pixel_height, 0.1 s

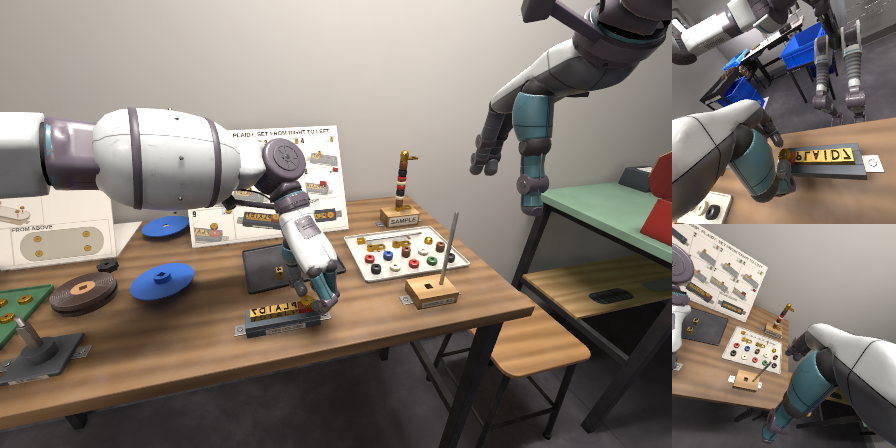R 231 141 385, 0 100 0, 3 0 100, 119, tips 21 -14 152, 30 130 154, 6 130 155. L -45 383 406, 1 100 -4, -64 4 76, 13, tips 24 -35 133, 26 -82 135, 8 -54 92. Camera 424, 0 48 88, 100 0 0

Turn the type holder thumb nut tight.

R503179283 L309300041501443498501t500500500i500500500m500500501
